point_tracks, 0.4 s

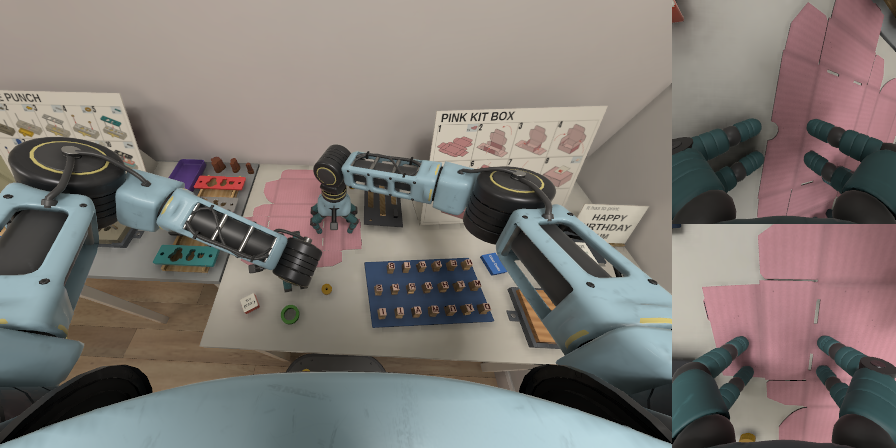R -5 3 667, 0 56 83, -100 1 -1, 70, tips 19 -44 129, 19 42 129, -19 45 129, -19 -43 129. L -118 96 605, -24 14 96, -16 -98 10, 40, tips 19 28 113, 19 -28 113, -19 -28 112, -19 28 113. Base. Head 0 56. Camera 567, 0 -56 -83
0: (333.0, 196.7, 0.568)
1: (348.9, 223.8, 0.667)
2: (317.8, 224.2, 0.667)
3: (0.019, -0.044, 0.129)
4: (0.019, 0.042, 0.129)
5: (-0.019, 0.045, 0.129)
6: (-0.019, -0.043, 0.129)
10: (293.1, 260.3, 0.490)
11: (288.4, 248.4, 0.608)
12: (291.7, 271.1, 0.602)
13: (0.019, 0.028, 0.113)
14: (0.019, -0.028, 0.113)
15: (-0.019, -0.028, 0.112)
16: (-0.019, 0.028, 0.113)
base: (0.000, 0.000, 0.000)
head: (-0.001, 0.976)

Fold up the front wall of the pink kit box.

0: (333.4, 200.1, 0.577)
1: (346.5, 226.4, 0.677)
2: (320.8, 226.7, 0.676)
3: (0.019, -0.040, 0.130)
4: (0.019, 0.040, 0.130)
5: (-0.019, 0.044, 0.130)
10: (293.5, 253.8, 0.496)
11: (289.0, 243.3, 0.615)
12: (292.2, 266.0, 0.609)
13: (0.019, 0.029, 0.113)
head: (-0.001, 0.974)
